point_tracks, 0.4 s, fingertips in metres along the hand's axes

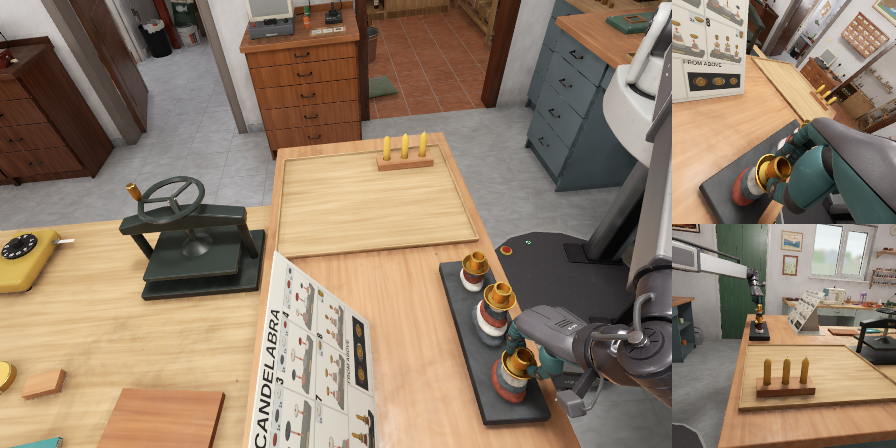R 300 211 581, 9 68 72, -36 -65 67, 24, tips 17 27 122, 24 68 123, 5 65 122, -9 28 65, -17 31 57. Base. Camera 1532, -9 -69 -72
0: (549.0, 318.4, 0.494)
1: (534.1, 368.8, 0.566)
2: (514.7, 343.9, 0.596)
3 thumb: (0.017, 0.027, 0.122)
4 index: (0.024, 0.068, 0.123)
5 middle: (0.005, 0.065, 0.122)
6 ring: (-0.009, 0.028, 0.065)
7 little: (-0.017, 0.031, 0.057)
base: (0.000, 0.000, 0.000)

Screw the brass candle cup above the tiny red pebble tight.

0: (549.5, 318.5, 0.494)
1: (544.6, 364.7, 0.569)
2: (504.7, 348.2, 0.593)
3 thumb: (0.016, 0.021, 0.122)
4 index: (0.024, 0.076, 0.122)
5 middle: (0.006, 0.076, 0.122)
6 ring: (-0.008, 0.029, 0.070)
7 little: (-0.018, 0.031, 0.062)
